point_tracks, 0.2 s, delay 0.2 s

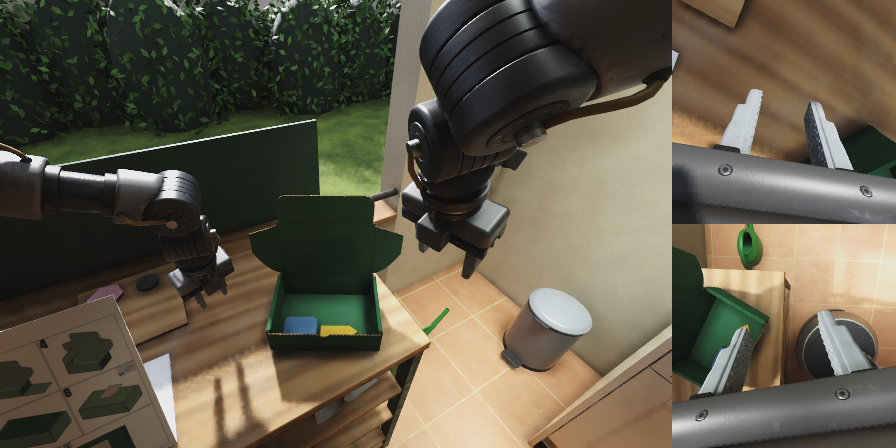R 158 46 420, 23 61 76, 67 46 -58, 60. L -281 163 664, -10 67 74, 71 -47 52, 40. Base. Head 3 39. Camera 1511, 0 -78 -63
0: (451.1, 198.6, 0.329)
1: (421.6, 240.9, 0.443)
2: (471.2, 270.1, 0.397)
10: (198.9, 265.1, 0.575)
11: (223.6, 287.0, 0.679)
12: (199.1, 302.7, 0.648)
base: (0.000, 0.000, 0.000)
head: (0.050, 0.680)

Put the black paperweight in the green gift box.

0: (451.3, 198.7, 0.329)
1: (421.7, 241.0, 0.443)
2: (471.3, 270.2, 0.397)
10: (155.9, 252.0, 0.597)
11: (197.6, 272.1, 0.707)
12: (152.4, 288.9, 0.671)
head: (0.048, 0.680)
